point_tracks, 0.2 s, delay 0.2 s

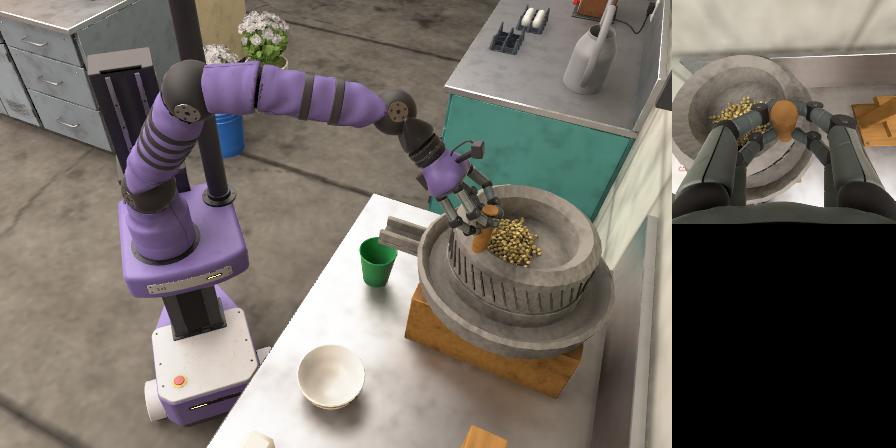R 265 -8 911, 67 71 21, -45 62 -64, 9, tips 20 -12 147, 18 14 146, -18 16 145, -18 -15 146. Camera 1018, 1 -71 -70
0: (442.4, 168.8, 0.886)
1: (487.4, 213.5, 0.921)
2: (483.0, 223.7, 0.902)
3: (0.020, -0.012, 0.147)
4: (0.018, 0.014, 0.146)
5: (-0.018, 0.016, 0.145)
6: (-0.018, -0.015, 0.146)

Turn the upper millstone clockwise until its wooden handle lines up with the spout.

0: (434.9, 141.8, 0.942)
1: (474.9, 192.1, 0.959)
2: (469.4, 197.7, 0.948)
3: (0.018, 0.010, 0.135)
4: (0.018, -0.017, 0.128)
5: (-0.017, -0.014, 0.131)
6: (-0.018, 0.013, 0.131)
